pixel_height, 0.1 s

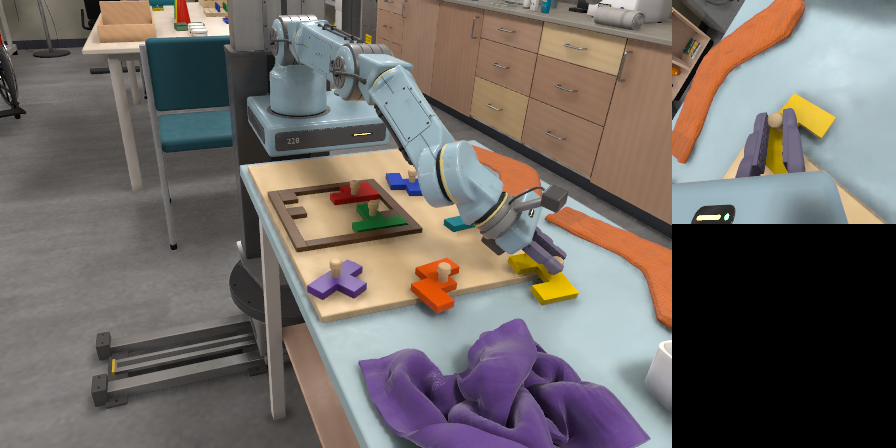R 312 393 621, 77 57 -27, -45 19 -87, 16. Camera 437, 1 47 88, 100 -1 0

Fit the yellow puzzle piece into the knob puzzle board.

R550253056499497500484
